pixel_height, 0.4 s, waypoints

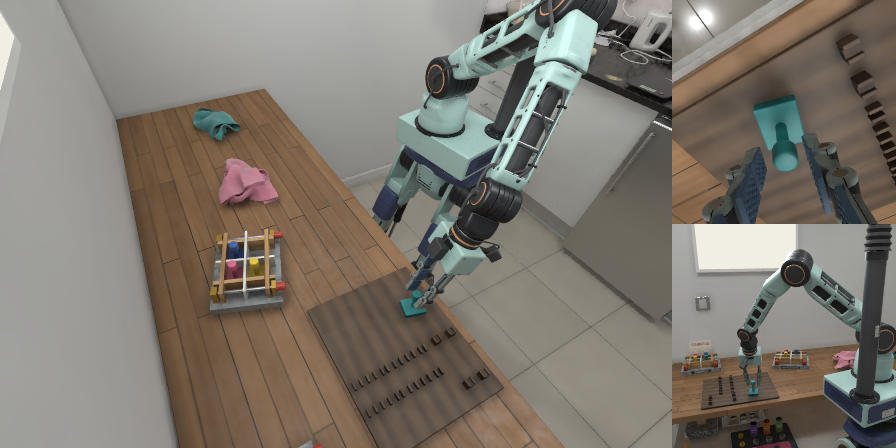R 201 686 444, -32 94 -8, 23 -1 -97, 37. Camera 765, 1 72 69, 100 -2 0

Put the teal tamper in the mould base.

R418291079500501500463
